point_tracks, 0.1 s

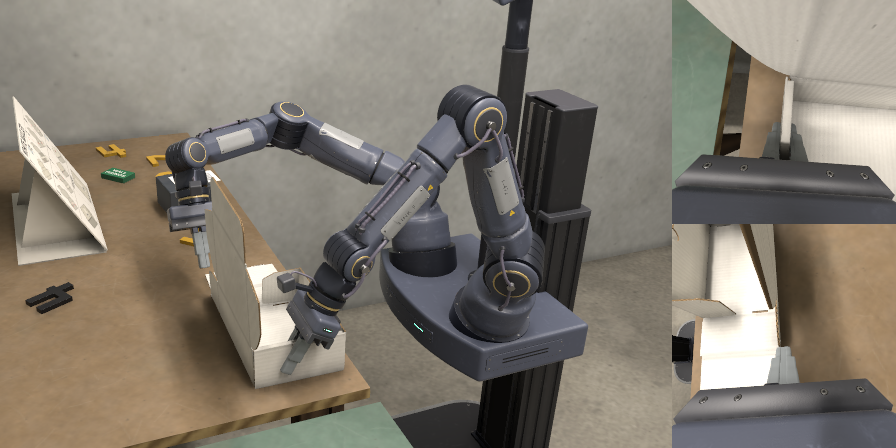R -272 79 1609, 17 98 -5, -93 14 -34, 0. L -86 243 1357, -48 85 21, -36 -41 84, 9. Base. Camera 844, 2 -90 -43
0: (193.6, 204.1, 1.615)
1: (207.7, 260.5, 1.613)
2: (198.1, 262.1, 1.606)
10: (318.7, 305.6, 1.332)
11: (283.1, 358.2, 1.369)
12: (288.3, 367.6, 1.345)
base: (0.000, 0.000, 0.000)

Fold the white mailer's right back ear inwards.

0: (193.6, 215.3, 1.607)
1: (207.0, 272.2, 1.605)
2: (197.4, 273.7, 1.598)
10: (318.8, 305.6, 1.332)
11: (284.0, 359.7, 1.365)
12: (287.6, 366.1, 1.349)
